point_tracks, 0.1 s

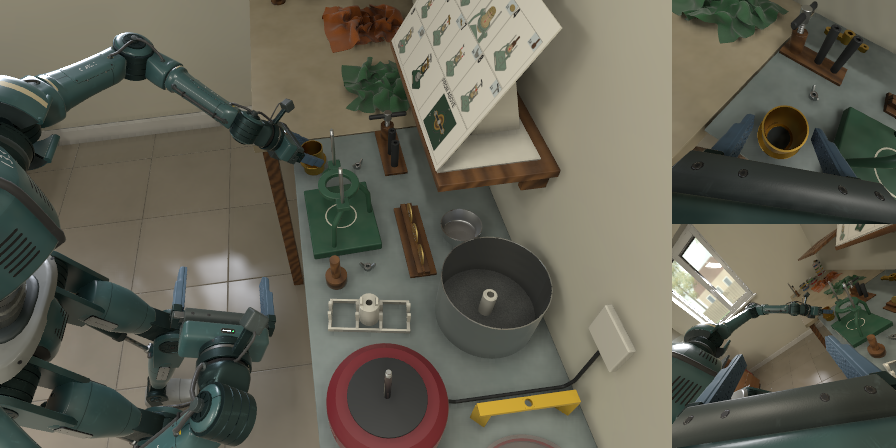R -165 86 744, -16 -66 73, 92 16 35, 110. L -65 -186 1295, 67 16 73, 46 68 -57, 80. Base. Camera 965, -6 -61 -79
0: (223.1, 349.7, 0.656)
1: (178.1, 275.6, 0.722)
2: (266.1, 286.3, 0.767)
10: (274.6, 137.6, 1.207)
11: (318.3, 162.7, 1.266)
12: (301.5, 139.3, 1.323)
base: (0.000, 0.000, 0.000)

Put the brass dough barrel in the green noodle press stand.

0: (222.9, 349.7, 0.656)
1: (177.9, 275.6, 0.721)
2: (265.9, 286.3, 0.766)
10: (277.3, 138.5, 1.213)
11: (320.6, 163.4, 1.272)
12: (303.9, 140.1, 1.329)
